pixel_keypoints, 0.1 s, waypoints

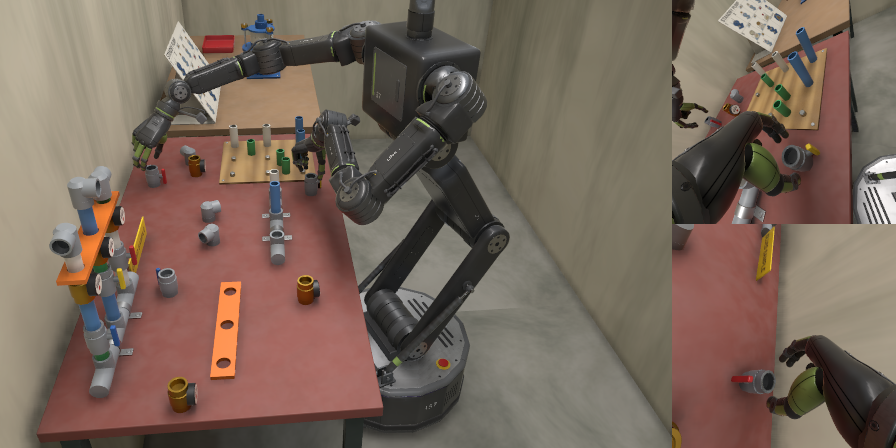R -554 -189 1719, -36 68 63, -37 52 -77, 57, tips 15 11 124, 24 82 125, 6 83 126, -10 40 66, -21 39 60. L -72 -156 1709, -2 82 58, 68 43 -59, 57, tips 15 -11 124, 24 -82 125, 6 -83 125, -10 -40 66, -21 -39 60. Base. Camera 1702, 2 -82 -57

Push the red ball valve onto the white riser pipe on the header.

R320356500320396498306411502t500500500m500500500r500500500l500500500 L474378510483440509466425509t500498500i500500500m500500500r500500500l500500500
